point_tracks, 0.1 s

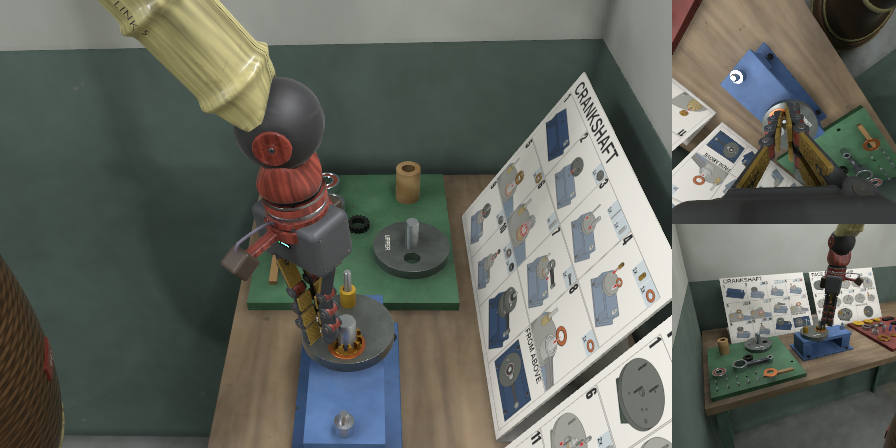R -14 117 806, 13 75 65, -74 -36 57, 5. Camera 743, -4 -77 -64
0: (306.0, 249.3, 0.728)
1: (330.8, 329.1, 0.799)
2: (314.9, 319.4, 0.813)

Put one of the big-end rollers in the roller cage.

0: (308.3, 250.6, 0.730)
1: (331.1, 329.0, 0.803)
2: (318.5, 321.3, 0.814)
